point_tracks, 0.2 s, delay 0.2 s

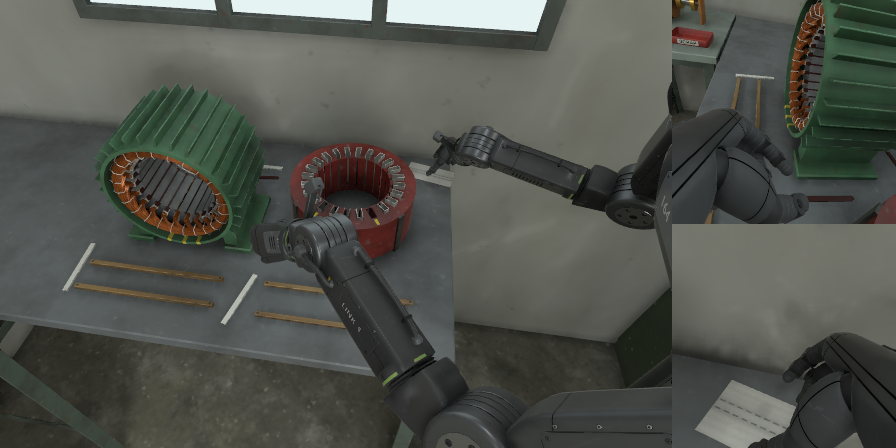R 242 -151 1079, -45 45 77, 38 -69 62, 39, tips 13 4 105, 12 75 105, 5 37 62, -8 34 56, -17 33 50. L -102 7 761, 6 -12 99, 99 -15 -7, 10, tips 12 -23 104, 13 -55 105, 5 -37 62, -8 -34 56, -18 -33 50. Base. Camera 742, 0 -67 -75
0: (465.3, 132.7, 0.986)
1: (429.6, 169.4, 1.061)
2: (435.3, 155.0, 1.097)
3: (0.013, 0.004, 0.105)
4: (0.012, 0.075, 0.105)
5: (0.005, 0.037, 0.062)
6: (-0.008, 0.034, 0.056)
7: (-0.017, 0.033, 0.050)
10: (261.6, 237.1, 0.642)
11: (285.2, 225.4, 0.760)
12: (268.5, 228.0, 0.762)
13: (0.012, -0.023, 0.104)
14: (0.013, -0.055, 0.105)
15: (0.005, -0.037, 0.062)
16: (-0.008, -0.034, 0.056)
17: (-0.018, -0.033, 0.050)
base: (0.000, 0.000, 0.000)

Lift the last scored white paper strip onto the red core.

0: (463.1, 142.2, 1.006)
1: (428.2, 177.6, 1.080)
2: (433.8, 163.2, 1.117)
10: (261.6, 237.1, 0.642)
11: (285.2, 225.4, 0.760)
12: (268.6, 228.0, 0.762)
13: (0.012, -0.023, 0.105)
15: (0.005, -0.037, 0.063)
16: (-0.008, -0.034, 0.055)
17: (-0.018, -0.033, 0.051)
